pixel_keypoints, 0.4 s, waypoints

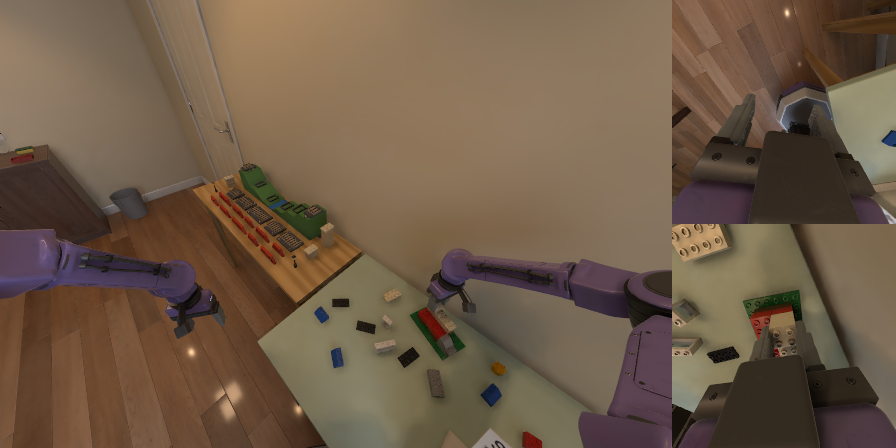R 335 266 744, 1 75 66, 91 -27 30, 30. L -369 280 638, 0 76 65, 98 -13 15, 73. Base. Camera 770, 0 -76 -65

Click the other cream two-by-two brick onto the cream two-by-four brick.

R610586501591624496607611504 L352611501 B500500500
